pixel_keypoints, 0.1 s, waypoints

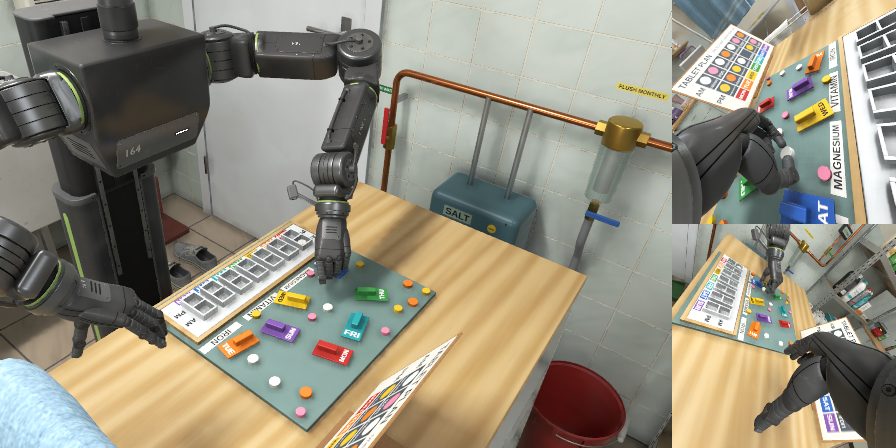R -283 152 706, -5 82 57, 92 -18 35, 81, tips 13 -10 103, 18 89 104, 3 90 105, -11 90 102, -24 88 86. L -24 100 1023, -5 82 56, -1 -57 82, 6, tips 15 -25 90, 15 -51 92, 5 -36 58, -8 -34 52, -18 -33 46. Base. Camera 699, 5 -82 -57

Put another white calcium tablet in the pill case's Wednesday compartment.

R265565500t500500500r500500500 L446467528446541524446550529t500497499i501503498m500500500r500500500l500500500 B500500500
